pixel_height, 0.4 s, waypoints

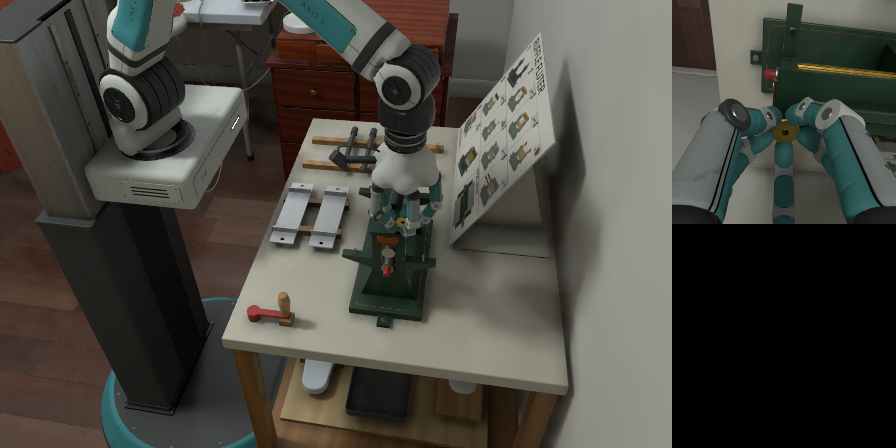R 76 639 712, 0 100 -1, 86 0 51, 21, tips 0 -17 147, 17 -6 147, 13 15 146, -11 16 146, -17 -5 146. Base. Camera 835, -3 67 74, 100 5 0

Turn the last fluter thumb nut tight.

R402219197500596499485t500514492i482509489m486486490r511486490l516504491 B500500500
